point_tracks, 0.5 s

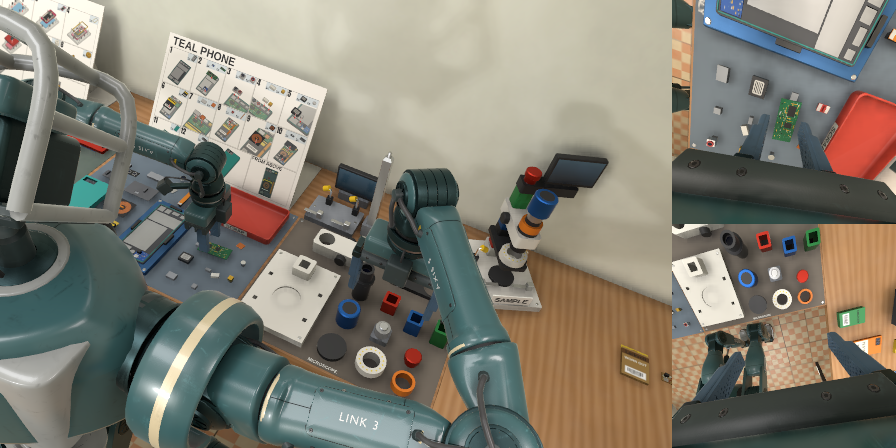R 83 107 789, -14 69 71, 91 38 -19, 110. L -268 31 1114, -14 69 71, 31 -65 70, 39. Base. Camera 1675, 14 -69 -71
0: (408.8, 241.0, 0.704)
1: (350.5, 277.1, 0.802)
2: (430.5, 311.8, 0.777)
10: (207.0, 196.5, 1.029)
11: (215.3, 228.5, 1.135)
12: (202.2, 247.0, 1.094)
base: (0.000, 0.000, 0.000)

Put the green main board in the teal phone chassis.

0: (408.8, 241.1, 0.705)
1: (350.5, 277.2, 0.802)
2: (430.5, 311.9, 0.777)
10: (212.1, 198.2, 1.036)
11: (219.9, 229.8, 1.141)
12: (207.2, 248.3, 1.100)
